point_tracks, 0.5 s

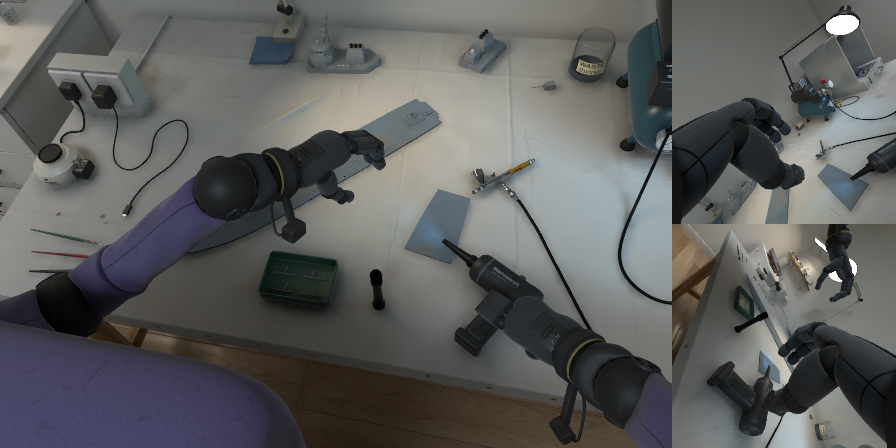R 242 140 765, 11 9 99, -74 -65 14, 53, tips 17 6 106, 26 75 107, 7 75 107. L 33 -64 761, 53 27 81, -58 80 12, 44, tips 16 -10 105, 26 -70 106, 7 -70 106. Camera 896, -11 -55 -83
0: (532.4, 334.1, 0.646)
1: (532.0, 343.0, 0.760)
2: (490.3, 307.0, 0.770)
3: (0.017, 0.006, 0.106)
4: (0.026, 0.075, 0.107)
5: (0.007, 0.075, 0.107)
10: (309.7, 142.5, 0.664)
11: (345.2, 195.0, 0.765)
12: (372.9, 156.8, 0.757)
13: (0.016, -0.010, 0.105)
14: (0.026, -0.070, 0.106)
15: (0.007, -0.070, 0.106)

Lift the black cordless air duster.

0: (546.7, 347.2, 0.647)
1: (543.2, 354.2, 0.761)
2: (503.8, 315.8, 0.771)
4: (0.026, 0.075, 0.106)
5: (0.007, 0.075, 0.106)
10: (309.8, 142.5, 0.664)
11: (345.3, 195.1, 0.765)
12: (373.0, 156.8, 0.758)
